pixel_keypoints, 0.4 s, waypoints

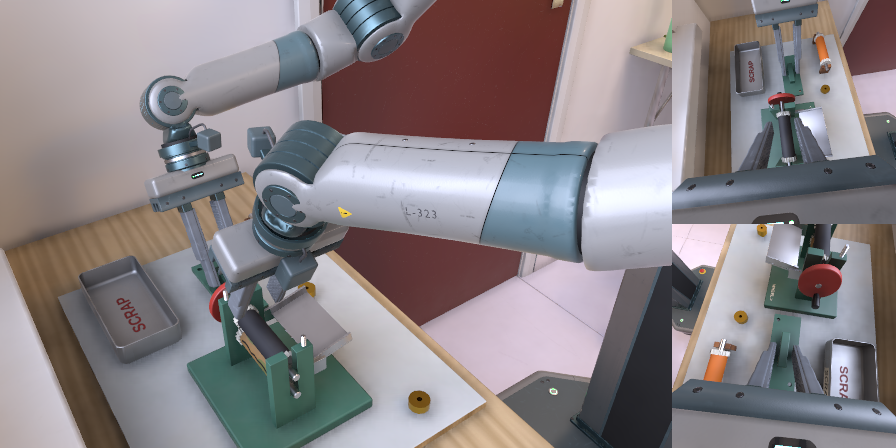R -165 73 951, 28 94 18, -82 33 -46, 30. L -92 86 748, -26 49 83, 83 -33 46, 40. Base. Camera 1428, -1 -82 -58

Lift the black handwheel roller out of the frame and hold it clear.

R362451496407555498370576493 L443590536446636531402666532 B500500500
